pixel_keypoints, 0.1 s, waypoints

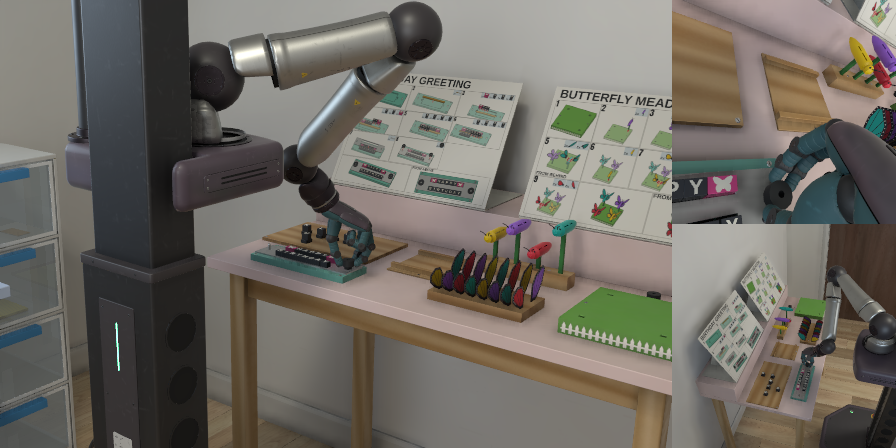R 26 72 1798, -2 96 29, 95 -7 31, 18, tips 15 28 124, 24 61 125, 6 61 125, -10 42 56, -22 42 51. Base. Camera 589, 2 -96 -27

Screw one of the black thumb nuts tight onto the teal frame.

R512466501506550507516554492t503513497i499496499m500496498r499502499l500500500 B500500500
